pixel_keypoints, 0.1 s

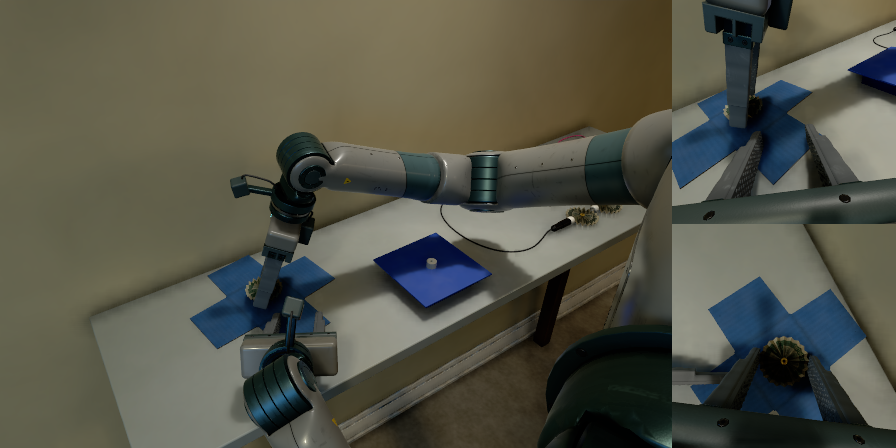R -124 108 920, -30 77 56, 5 -58 82, 65. L -63 160 863, 0 -14 99, 100 -3 -1, 58. Base. Camera 640, -3 -82 -57

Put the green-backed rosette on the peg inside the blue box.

R445521507426621510432575504 L455687505485647505438650505 B500500500
